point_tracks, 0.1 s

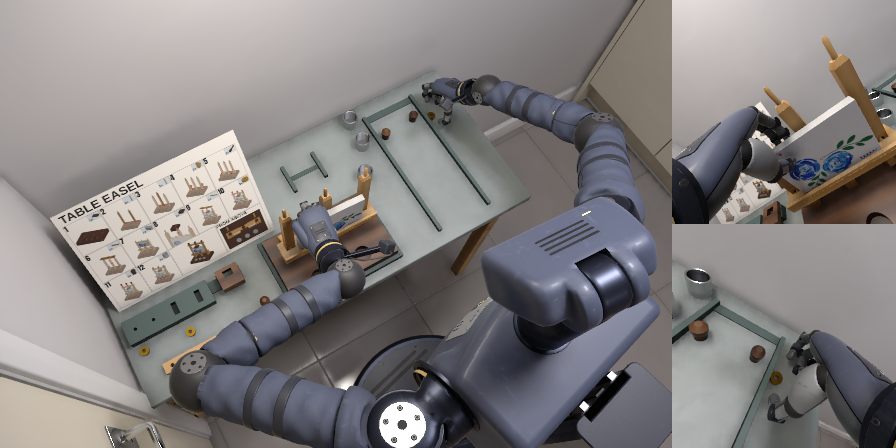R 262 -306 1622, -17 46 87, -50 -80 33, 37, tips 15 10 117, 15 79 111, 6 44 75, -10 40 66, -21 39 60. L -46 -3 1274, -19 0 98, 38 92 8, 16, tips 15 -30 124, 24 -62 125, 5 -61 125, -10 -43 56, -22 -41 51. Base. Camera 1405, 1 -39 -92
0: (446.4, 80.2, 1.517)
1: (437.7, 117.6, 1.612)
2: (426.1, 102.0, 1.631)
3: (0.015, 0.010, 0.117)
4: (0.015, 0.079, 0.111)
5: (0.006, 0.044, 0.075)
6: (-0.010, 0.040, 0.066)
7: (-0.021, 0.039, 0.060)
10: (323.0, 221.6, 1.156)
11: (316.4, 229.3, 1.275)
12: (309.9, 213.7, 1.272)
13: (0.015, -0.030, 0.124)
14: (0.024, -0.062, 0.125)
15: (0.005, -0.061, 0.125)
16: (-0.010, -0.043, 0.056)
17: (-0.022, -0.041, 0.051)
base: (0.000, 0.000, 0.000)

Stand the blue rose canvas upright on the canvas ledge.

0: (446.6, 80.2, 1.517)
1: (436.5, 115.7, 1.614)
2: (427.6, 103.7, 1.629)
3: (0.016, 0.022, 0.106)
4: (0.016, 0.071, 0.107)
10: (323.3, 221.8, 1.156)
11: (317.6, 231.6, 1.275)
12: (309.3, 211.5, 1.272)
13: (0.015, -0.026, 0.124)
14: (0.024, -0.067, 0.126)
15: (0.005, -0.067, 0.126)
16: (-0.010, -0.042, 0.058)
17: (-0.022, -0.040, 0.054)
